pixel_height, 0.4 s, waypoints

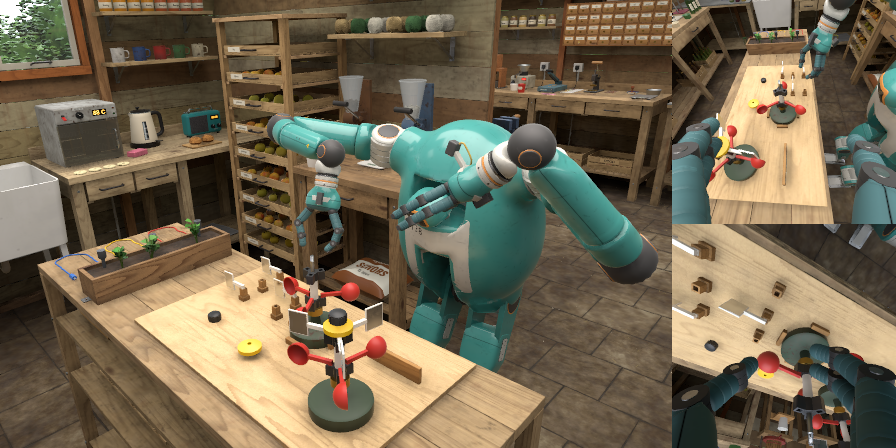R -68 521 1207, -20 93 -30, 95 11 -28, 53, tips 0 -36 145, 12 34 147, -12 35 147. L 157 331 899, -61 62 49, 69 11 71, 126, tips 0 75 145, 12 -74 147, -12 -74 147. Base. Camera 715, -1 36 93, 100 3 0

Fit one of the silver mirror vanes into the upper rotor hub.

R303242167514456500501t500500500i500500500m500499500 L424212384500500500500 B500500500
